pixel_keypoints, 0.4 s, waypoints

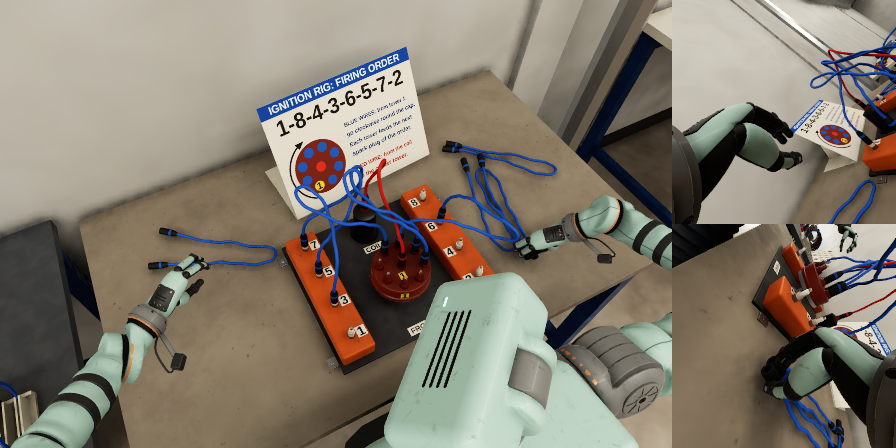R 453 65 1170, -8 36 93, -99 6 -11, 28, tips 13 15 104, 20 55 106, 5 56 105. L -252 94 926, 32 -20 93, -27 92 29, 22, tips 13 -22 105, 20 -57 105, 5 -57 105. Base. Camera 1052, -3 -56 -83

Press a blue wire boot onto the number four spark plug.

R716487524697515520684516522t501512498i499494499m500495499 L323606500362589500367559500t500500500i500500500m500500500 B500500500
